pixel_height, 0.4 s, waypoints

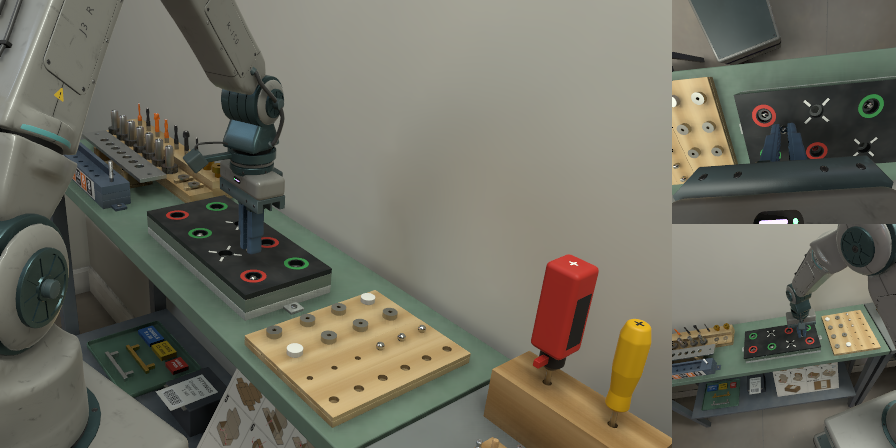R -100 470 938, 0 100 -1, -60 0 80, 10. Base. Camera 552, 3 42 91, 100 -6 0

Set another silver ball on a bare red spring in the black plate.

R199209083500500500496 B500500500
